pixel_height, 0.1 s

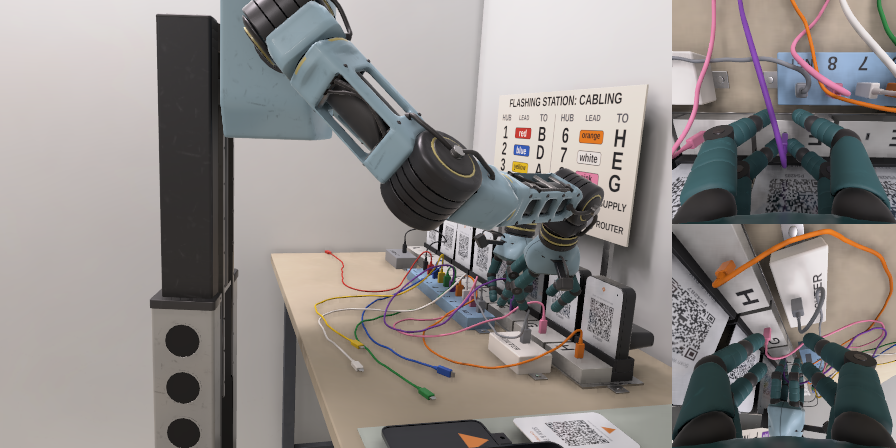R 364 292 955, 3 87 50, -100 0 6, 39, tips 19 -28 131, 19 28 131, -19 28 131, -19 -27 131. L 358 345 1109, -12 99 -4, -19 2 98, 17, tips 19 16 131, 19 -17 131, -19 -8 131, -19 9 131. Base. Camera 407, 1 18 98, 100 -3 0

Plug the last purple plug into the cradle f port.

R537296115500500500501t500500500i500500500m500499500r500501500 L504302052500500501500t500500500i500500500m500537472r500463473 B500500500
